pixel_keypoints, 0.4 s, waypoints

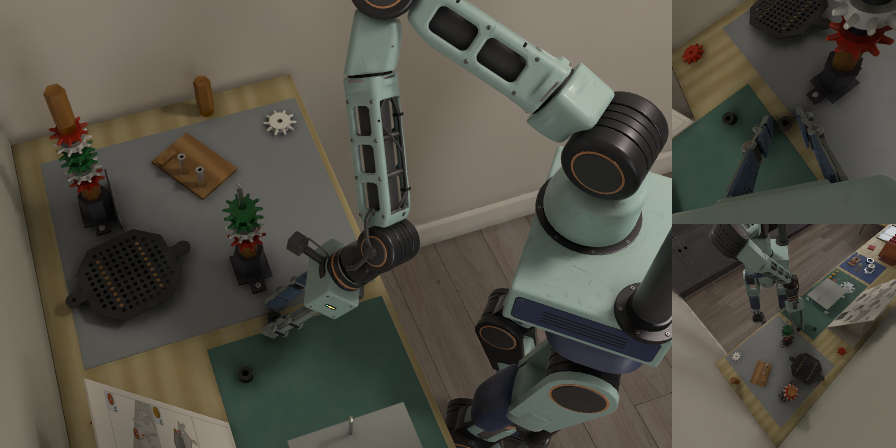R -95 144 1456, -60 41 69, 8 -82 57, 40. Base. Camera 2111, 0 -56 -83

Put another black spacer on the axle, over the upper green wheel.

R484592500439648505441619495
